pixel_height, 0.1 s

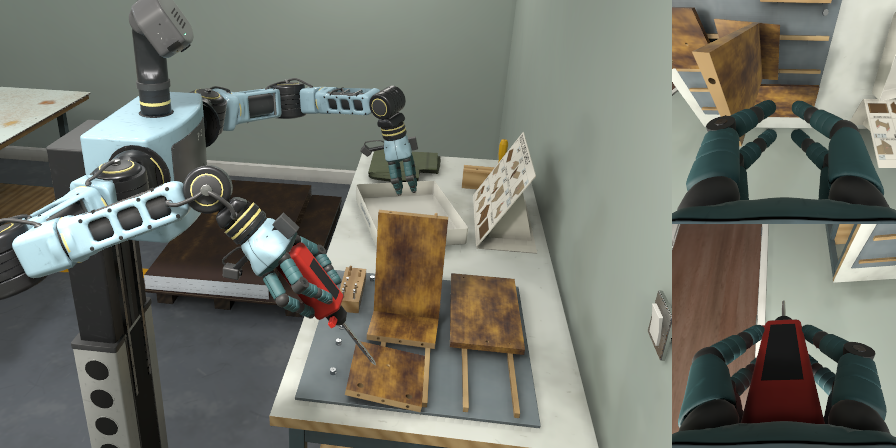R -14 534 852, 72 67 -17, 23 0 97, 35, tips 19 -26 129, 19 25 130, -19 25 130, -19 -25 130. L 188 680 1598, 26 96 -4, 14 0 99, 15, tips 18 16 131, 19 -16 131, -19 -16 131, -19 16 131. Base. Camera 1044, 1 44 90, 100 -1 0

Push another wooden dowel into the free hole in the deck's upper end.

R319292511500500500485t500530488i501454470m501456473r501545471 L391179362499497499499t500501501i500500500m500501500r500500500 B500500500
